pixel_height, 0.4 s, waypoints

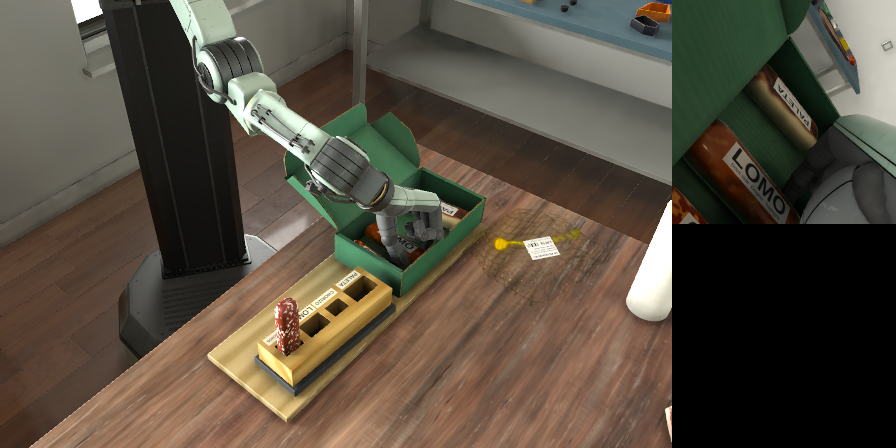R 140 806 827, 25 93 -26, 71 0 70, 19, tips 19 29 149, 20 83 150, 8 52 80, -14 49 72. Base. Camera 843, 0 67 75, 100 0 0

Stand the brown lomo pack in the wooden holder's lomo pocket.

R412231085495500495485t501506499i501495499m500501496r500501496 B500500500
